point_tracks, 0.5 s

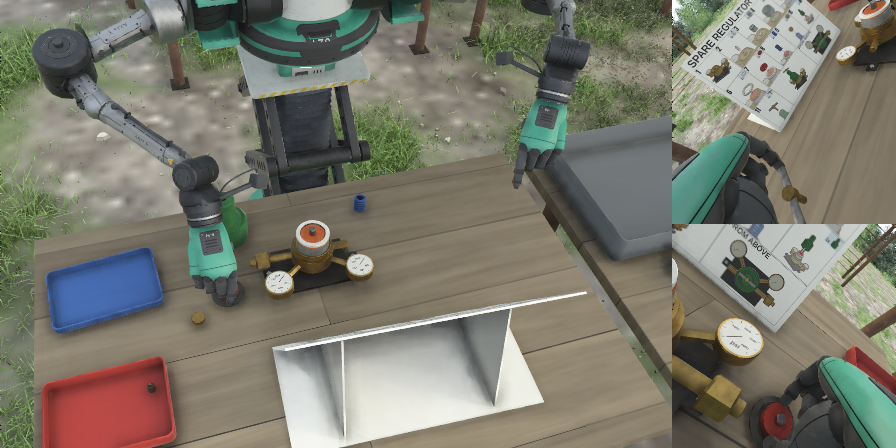R -196 115 1148, -4 64 76, 28 74 -61, 20, tips 15 21 124, 15 69 125, 6 44 68, -10 40 60, -21 40 54. L 349 -106 1205, -4 64 77, 32 -72 61, 43, tips 15 -8 125, 15 -85 125, 6 -45 63, -10 -43 56, -22 -42 51. Base. Camera 982, 4 -64 -76
0: (219.5, 245.7, 1.057)
1: (224.3, 277.8, 1.161)
2: (228.3, 295.7, 1.136)
3: (0.015, 0.021, 0.124)
4: (0.015, 0.069, 0.125)
5: (0.006, 0.044, 0.068)
6: (-0.010, 0.040, 0.060)
7: (-0.021, 0.040, 0.054)
10: (537.5, 118.8, 1.113)
11: (521.6, 156.3, 1.225)
12: (516.9, 178.4, 1.186)
13: (0.015, -0.008, 0.125)
14: (0.015, -0.085, 0.125)
15: (0.006, -0.045, 0.063)
16: (-0.010, -0.043, 0.056)
17: (-0.022, -0.042, 0.051)
base: (0.000, 0.000, 0.000)

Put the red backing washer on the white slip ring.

0: (217.0, 217.6, 1.003)
1: (223.0, 257.2, 1.103)
2: (225.7, 268.8, 1.087)
3: (0.015, 0.028, 0.123)
4: (0.016, 0.061, 0.124)
5: (0.006, 0.045, 0.065)
6: (-0.010, 0.041, 0.058)
7: (-0.021, 0.041, 0.052)
10: (537.5, 118.6, 1.113)
11: (521.1, 158.8, 1.220)
12: (517.5, 175.5, 1.191)
13: (0.016, -0.021, 0.124)
14: (0.016, -0.073, 0.125)
16: (-0.011, -0.044, 0.055)
17: (-0.021, -0.041, 0.051)
